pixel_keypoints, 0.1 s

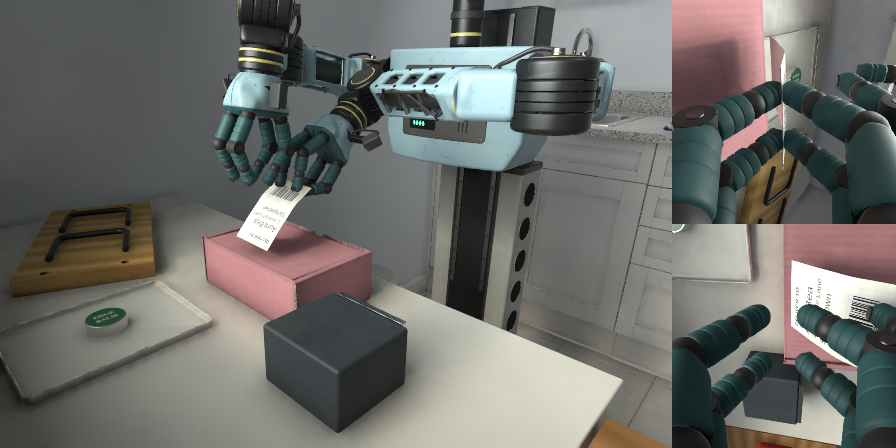R -118 -71 643, -12 97 21, 69 -7 72, 16, tips 19 -16 131, 19 16 131, -19 16 131, -19 -16 131. L -66 -59 697, -57 74 -36, -41 -64 -66, 0, tips 19 5 129, 19 -7 130, -19 -6 130, -19 6 130. Base. Camera 348, 0 -94 -33

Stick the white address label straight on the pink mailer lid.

R423291499404423497427424502i500500500m500500500r500500500 L500362504451432505458446505t500492496i500514493m500514492r500487493 B500500500
